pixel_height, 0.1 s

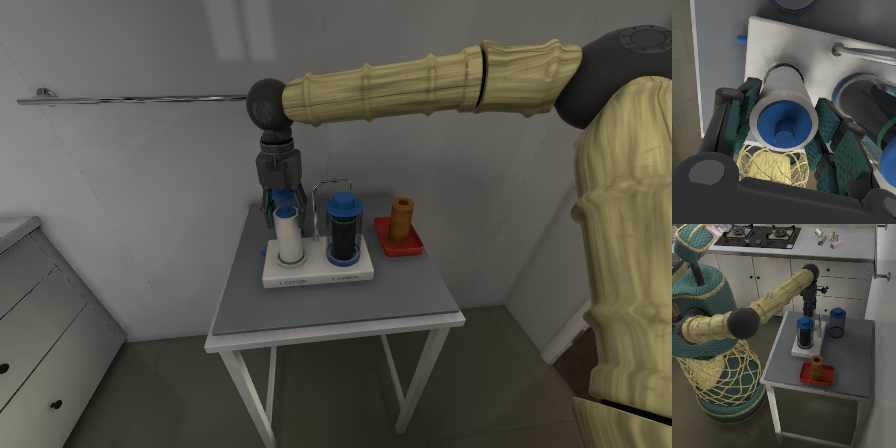R -112 330 490, 0 100 -1, 100 0 1, 55. Camera 509, 0 58 81, 100 0 0

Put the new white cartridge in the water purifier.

R286220166500500500494
